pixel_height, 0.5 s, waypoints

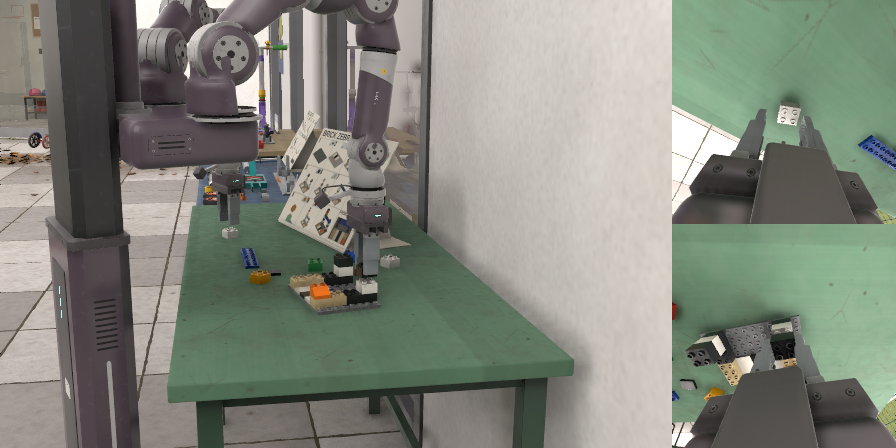R 58 403 1446, 0 100 -1, 35 -1 -94, 31. L -286 430 2017, 0 100 1, 57 0 -82, 49. Base. Camera 480, 0 22 98, 100 0 0

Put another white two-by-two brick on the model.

R366270067500499500469 L229229021500499500500 B500500500
